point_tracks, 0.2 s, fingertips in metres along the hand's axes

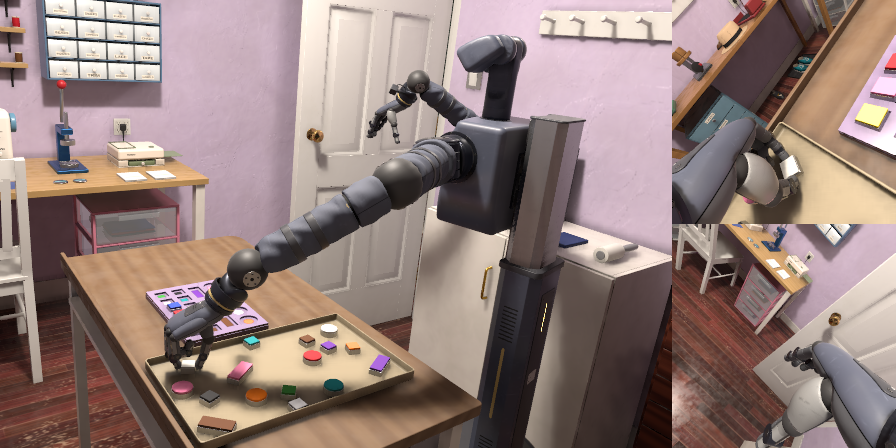R 161 -294 1966, -8 95 30, -74 -26 63, 96, tips 15 -12 123, 21 106 124, 4 106 125, -13 107 122, -28 104 102. L -276 257 1079, -8 95 30, 99 3 17, 11, tips 15 -27 124, 15 -64 125, 6 -43 73, -10 -41 65, -21 -39 58. Camera 616, 8 -95 -30
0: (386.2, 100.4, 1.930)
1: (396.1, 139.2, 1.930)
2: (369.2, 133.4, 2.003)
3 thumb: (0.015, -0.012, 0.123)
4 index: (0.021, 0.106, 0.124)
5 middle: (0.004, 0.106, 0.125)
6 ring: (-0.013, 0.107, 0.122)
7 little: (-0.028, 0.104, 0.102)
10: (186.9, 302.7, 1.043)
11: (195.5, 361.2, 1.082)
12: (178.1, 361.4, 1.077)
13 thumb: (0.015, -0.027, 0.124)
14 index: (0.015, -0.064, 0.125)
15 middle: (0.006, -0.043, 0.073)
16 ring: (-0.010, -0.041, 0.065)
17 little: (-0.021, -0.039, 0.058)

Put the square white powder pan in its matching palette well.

10: (187.3, 298.2, 1.041)
11: (192.7, 356.9, 1.079)
12: (181.7, 357.0, 1.076)
13 thumb: (0.016, -0.039, 0.121)
14 index: (0.017, -0.054, 0.122)
15 middle: (0.006, -0.043, 0.070)
16 ring: (-0.010, -0.041, 0.063)
17 little: (-0.020, -0.040, 0.056)
